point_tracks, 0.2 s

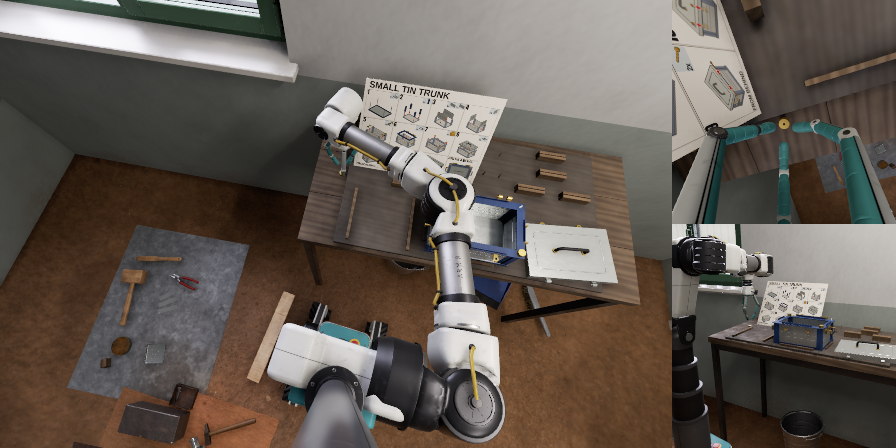R 23 -203 1139, 0 36 93, -85 49 -18, 29, tips 0 -21 200, 18 11 199, -18 10 199. Base. Camera 1052, 0 -36 -93
0: (342.4, 143.8, 1.026)
1: (347.8, 160.8, 1.143)
2: (335.8, 167.3, 1.134)
3: (0.000, -0.021, 0.200)
4: (0.018, 0.011, 0.199)
5: (-0.018, 0.010, 0.199)
base: (0.000, 0.000, 0.000)

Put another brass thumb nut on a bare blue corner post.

0: (342.1, 145.5, 1.035)
1: (346.9, 161.4, 1.153)
2: (336.0, 169.4, 1.141)
